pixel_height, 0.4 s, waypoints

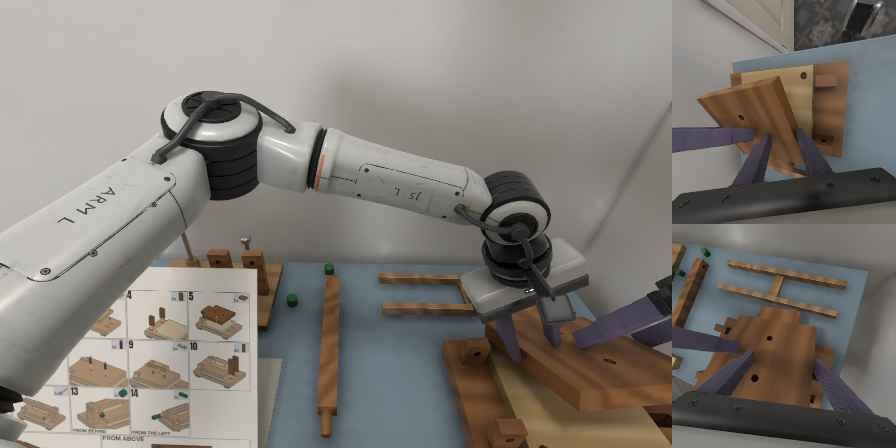R 413 396 281, -25 94 25, 96 22 15, 108. L 289 400 277, 43 90 1, -90 43 -10, 47. Base. Camera 532, 0 56 83, 100 0 0

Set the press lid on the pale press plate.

R626372110504483504498 L560384111504486496498 B500500500
